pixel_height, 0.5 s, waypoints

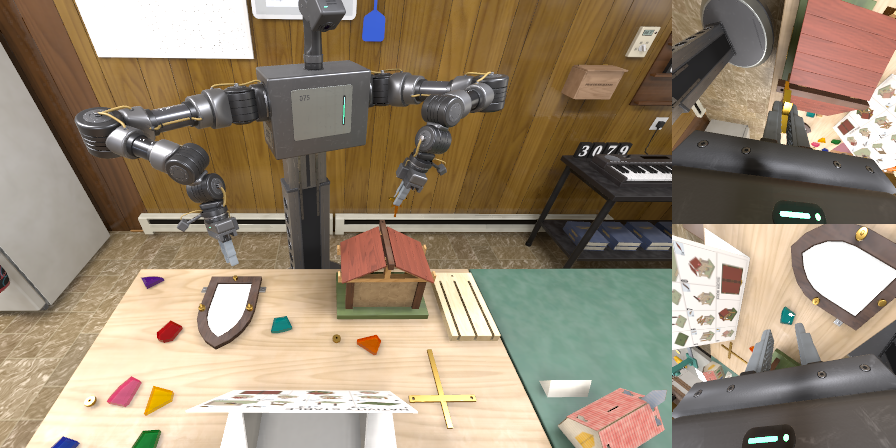R -287 629 632, 23 91 -34, -59 41 69, 31. L 198 539 807, -34 94 -1, 1 0 -100, 8. Base. Camera 882, 1 62 79, 100 -1 0

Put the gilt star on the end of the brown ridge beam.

R230258254 L384201333500499500492 B500500500
